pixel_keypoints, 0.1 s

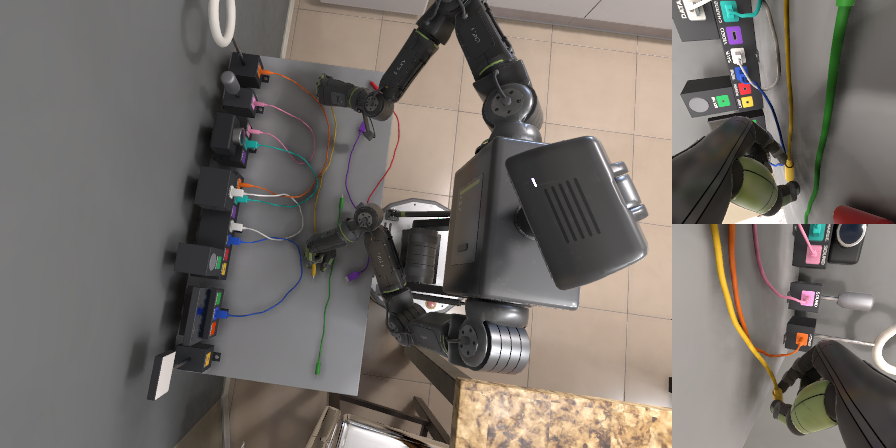R -27 -411 1157, -18 -70 69, -98 18 -7, 1, tips 14 36 124, 16 60 125, 7 44 66, -10 41 59, -21 41 53. L -53 119 1112, -19 86 48, 97 23 -3, 10, tips 15 -30 124, 15 -68 125, 7 -43 70, -10 -41 61, -22 -40 55. Base. Camera 1131, 1 -14 -99

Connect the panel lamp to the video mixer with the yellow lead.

R497320500492289500488291500t501503500i500497499m500500500r500501500l500500500 L488507500484563500476560500t500501500i500504500m500500502r500500503l501500503
